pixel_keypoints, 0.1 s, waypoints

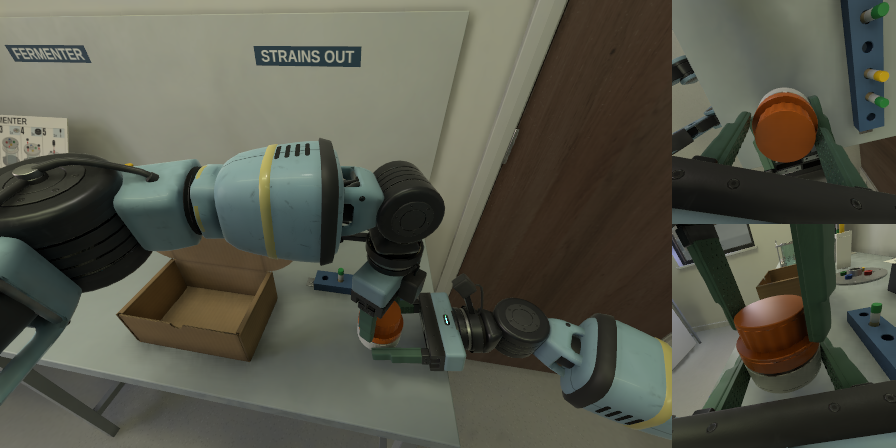R 72 178 431, -98 9 18, 10 -59 80, 71. L 71 142 404, 0 80 60, 63 -46 63, 72. Base. Head 0 36. Camera 1275, 0 -81 -59

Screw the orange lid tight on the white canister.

R616655498542689516540628486 L553551501546599517541673481 B500500500
